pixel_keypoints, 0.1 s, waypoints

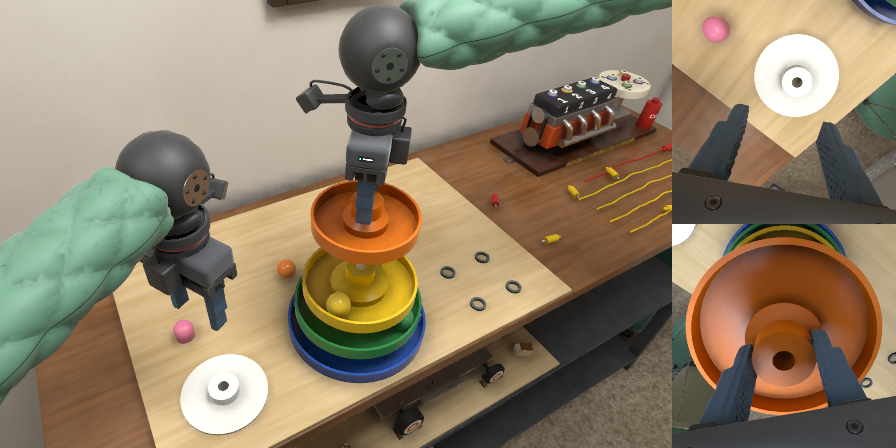R 41 -29 653, -3 74 67, 19 -65 73, 43. L -175 107 620, -3 74 67, 86 36 -37, 54. Camera 686, 3 -74 -67

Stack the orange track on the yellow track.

R536355504526489511532453498 L345522500385643500341606500
